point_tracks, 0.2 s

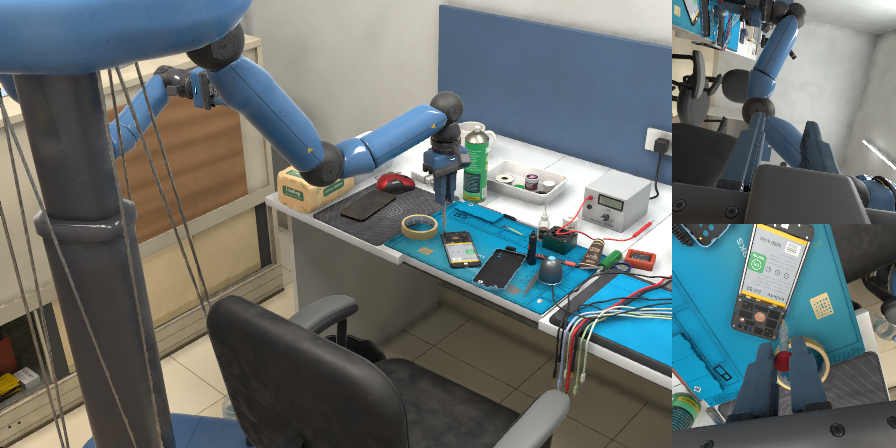R 256 -63 1924, 5 87 49, -85 29 -44, 16. L -241 -317 1981, 85 22 -47, -4 -87 -49, 35. Base. Camera 1774, -4 -87 -49
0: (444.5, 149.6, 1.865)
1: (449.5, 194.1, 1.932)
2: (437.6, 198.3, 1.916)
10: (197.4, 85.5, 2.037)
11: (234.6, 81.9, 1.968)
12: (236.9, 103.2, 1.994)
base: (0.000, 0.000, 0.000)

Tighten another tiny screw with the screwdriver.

0: (444.7, 149.8, 1.864)
1: (445.5, 194.6, 1.930)
2: (441.8, 198.2, 1.915)
10: (197.4, 85.5, 2.037)
11: (234.5, 81.9, 1.967)
12: (236.8, 103.2, 1.994)
